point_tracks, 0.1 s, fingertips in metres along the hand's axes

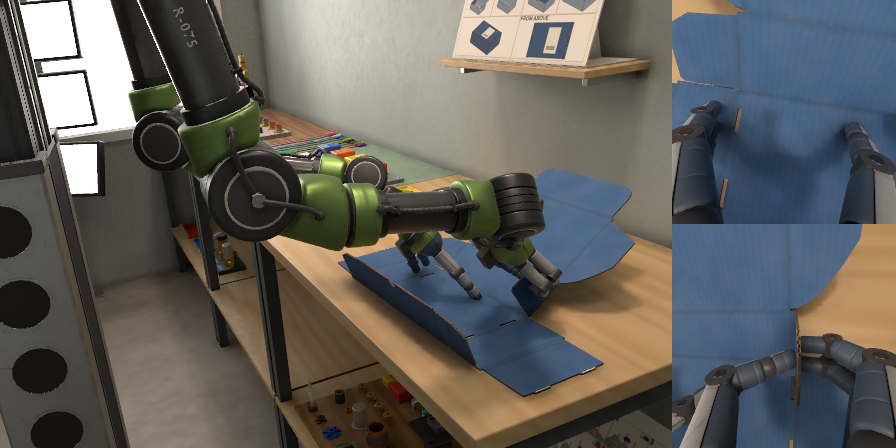R 308 94 1005, 53 61 59, 54 30 -79, 0, tips 0 5 124, 12 21 129, -12 20 130. L 198 97 1142, 50 68 54, 50 28 -82, 126, tips 0 78 144, 12 -74 147, -12 -78 145. Base. Camera 1301, -9 -94 -33
0: (499.9, 237.1, 0.934)
1: (523.4, 279.5, 1.013)
2: (533.2, 284.2, 0.997)
3 thumb: (0.000, 0.005, 0.124)
4 index: (0.012, 0.021, 0.129)
5 middle: (-0.012, 0.020, 0.130)
10: (415.8, 231.8, 1.078)
11: (471.6, 291.2, 1.083)
12: (419.4, 263.0, 1.202)
13 thumb: (0.000, 0.078, 0.144)
14 index: (0.012, -0.074, 0.147)
15 middle: (-0.012, -0.078, 0.145)
base: (0.000, 0.000, 0.000)

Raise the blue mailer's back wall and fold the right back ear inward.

0: (485.4, 253.1, 0.933)
1: (511.3, 291.8, 1.013)
2: (520.7, 297.0, 0.997)
3 thumb: (0.000, 0.011, 0.120)
4 index: (0.012, 0.011, 0.126)
5 middle: (-0.012, 0.010, 0.126)
10: (414.3, 237.9, 1.083)
11: (468.8, 296.5, 1.091)
12: (417.5, 269.4, 1.206)
13 thumb: (0.000, 0.070, 0.147)
15 middle: (-0.012, -0.067, 0.149)
